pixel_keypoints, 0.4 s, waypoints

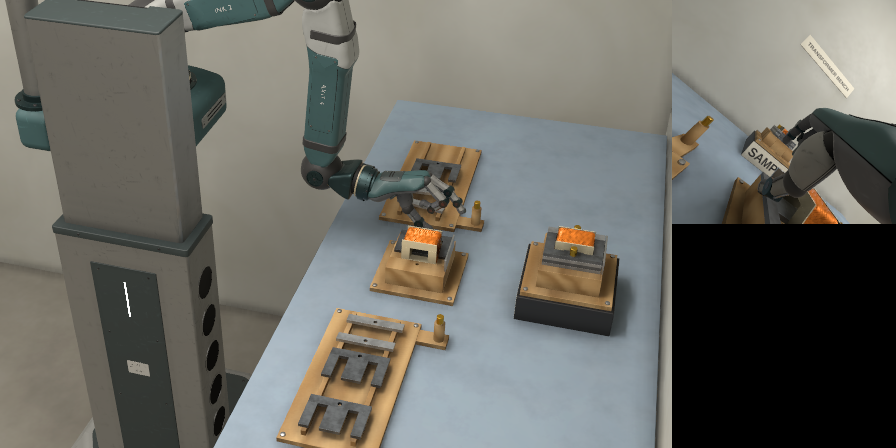R 192 -11 1759, 67 71 21, 66 -45 -60, 43, tips 16 7 124, 15 87 126, 6 44 74. Base. Camera 1082, 0 -82 -57

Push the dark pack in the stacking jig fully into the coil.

R560423493589509494617484491t497498500i500500500m500500500 B500500500
